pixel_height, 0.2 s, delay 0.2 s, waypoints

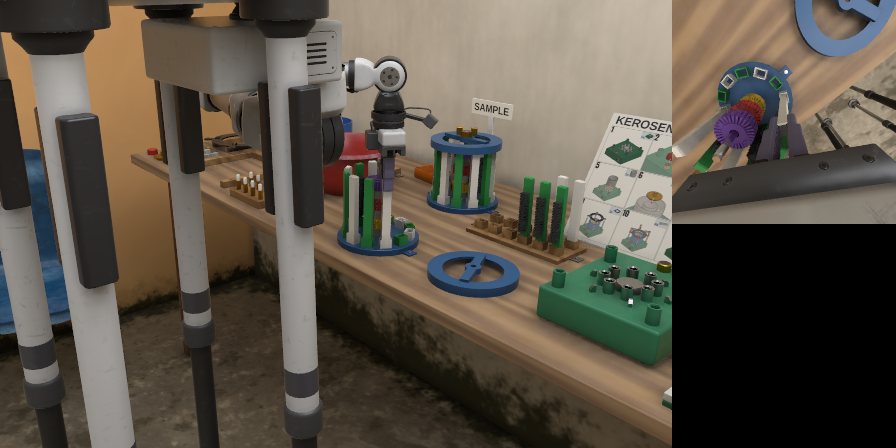R 105 405 1298, 0 100 0, 15 0 -99, 11. Base. Camera 558, 0 35 93, 100 0 0

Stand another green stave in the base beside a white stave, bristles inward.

R386184152500500500523 B500500500
